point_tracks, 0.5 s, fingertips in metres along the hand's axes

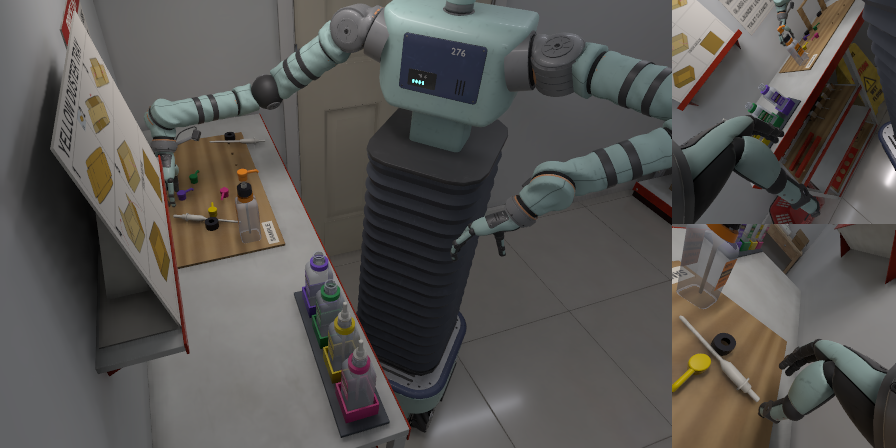R -426 -75 1289, -2 76 65, 4 65 -76, 50, tips 13 8 105, 18 71 106, 4 70 105. L 293 59 1009, -1 76 65, 100 -2 4, 81, tips 13 10 103, 18 -89 104, 3 -90 105. Base. Camera 879, 1 -76 -65
0: (163.2, 155.7, 1.211)
1: (175.6, 186.6, 1.315)
2: (170.1, 202.7, 1.262)
3 thumb: (0.013, 0.008, 0.105)
4 index: (0.018, 0.071, 0.106)
5 middle: (0.004, 0.070, 0.105)
10: (490.1, 205.9, 0.931)
11: (501.6, 251.2, 1.011)
12: (453.2, 252.1, 1.007)
13 thumb: (0.013, 0.010, 0.103)
14 index: (0.018, -0.089, 0.104)
15 middle: (0.003, -0.090, 0.105)
base: (0.000, 0.000, 0.000)

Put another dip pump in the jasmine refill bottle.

0: (162.0, 157.5, 1.210)
1: (175.7, 188.2, 1.315)
2: (167.2, 204.5, 1.262)
5 middle: (0.004, 0.071, 0.105)
10: (490.1, 205.9, 0.931)
11: (501.5, 251.2, 1.011)
12: (453.1, 252.1, 1.007)
